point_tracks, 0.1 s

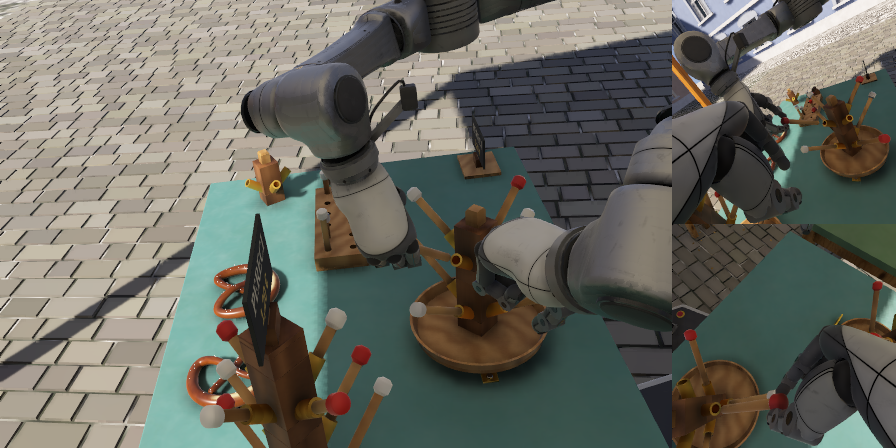R 89 28 862, 28 33 90, 26 88 -40, 6, tips 16 34 134, 18 64 135, 7 48 68, -11 46 61. L 185 79 664, 12 63 77, 53 61 -59, 12, tips 15 -31 134, 16 -71 136, 7 -47 80, -11 -44 71. Base. Camera 772, -13 -83 -54
0: (385.1, 213.0, 0.754)
1: (402.8, 236.5, 0.867)
2: (409.2, 255.0, 0.857)
3: (0.016, 0.034, 0.134)
4: (0.018, 0.064, 0.135)
5: (0.007, 0.048, 0.068)
6: (-0.011, 0.046, 0.061)
10: (539.3, 227.2, 0.572)
11: (538.0, 316.1, 0.654)
12: (515.3, 293.7, 0.673)
13: (0.015, -0.031, 0.134)
14: (0.016, -0.071, 0.136)
15: (0.007, -0.047, 0.080)
16: (-0.011, -0.044, 0.071)
base: (0.000, 0.000, 0.000)

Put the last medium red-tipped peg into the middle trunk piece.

0: (391.9, 217.5, 0.761)
1: (410.1, 242.2, 0.873)
2: (414.9, 256.4, 0.865)
3: (0.017, 0.047, 0.130)
4: (0.019, 0.052, 0.131)
6: (-0.011, 0.045, 0.061)
10: (539.0, 226.3, 0.572)
11: (537.7, 315.3, 0.655)
12: (514.9, 292.8, 0.674)
14: (0.016, -0.070, 0.136)
